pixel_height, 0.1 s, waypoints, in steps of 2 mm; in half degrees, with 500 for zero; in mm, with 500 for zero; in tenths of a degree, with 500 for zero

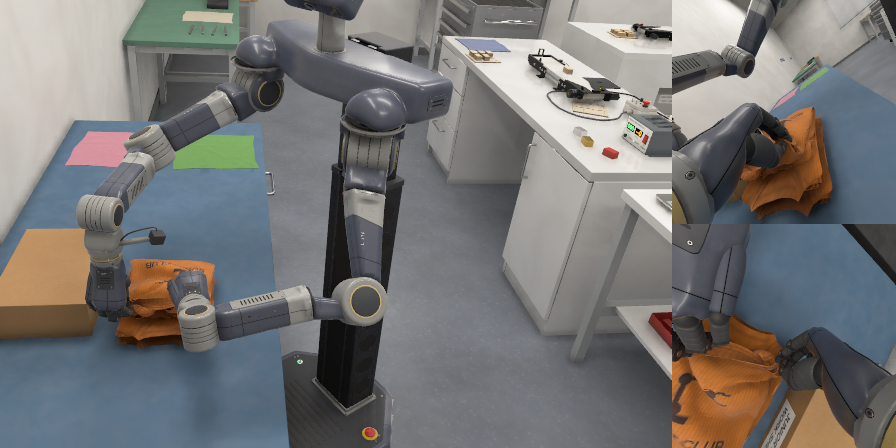R -381 838 1004, -2 82 57, 3 57 -82, 0, tips 15 49 121, 24 58 126, 3 57 125, -13 52 122, -28 54 109. L -240 838 1032, -18 82 54, 26 57 -78, 0, tips 9 -50 119, 20 -56 126, 4 -60 127, -13 -50 122, -27 -52 109. Base. Camera 1727, 4 52 85, 100 -7 0

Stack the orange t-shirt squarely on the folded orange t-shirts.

R124303446500500501500t500490503i497499499m501501500r500508500l500506500 L195299445t507511504i501500499m500501498r500492500l500494500 B499500500
